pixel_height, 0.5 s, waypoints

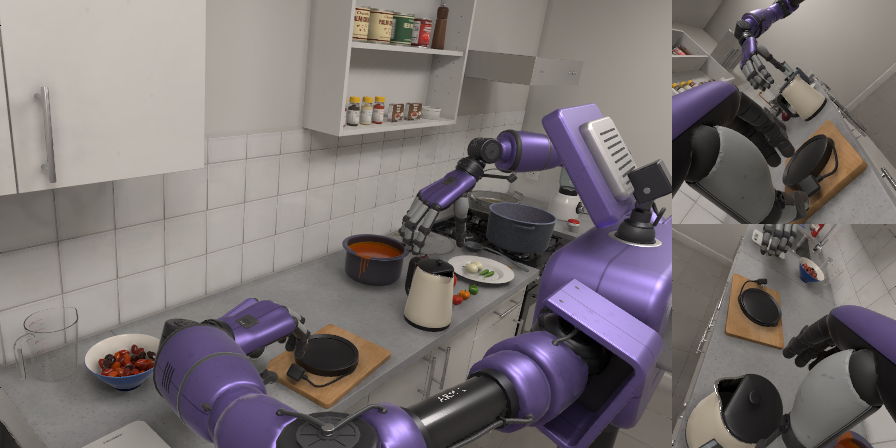R 390 600 1580, 0 100 0, -87 0 -49, 166, tips 26 -14 217, 37 177 219, 7 178 220, -22 179 213, -48 176 183. L -54 734 1060, 22 83 51, -59 53 -61, 57, tips 26 -40 218, 37 -123 219, 7 -123 219, -22 -125 213, -48 -128 191. Camera 875, 3 34 94, 100 -10 0

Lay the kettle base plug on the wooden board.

R437243275500500500499t500500500i500500500m500500500r500500500l500502500 L293370076535481483500t500499500i500500500m500501500r500501500l500501500
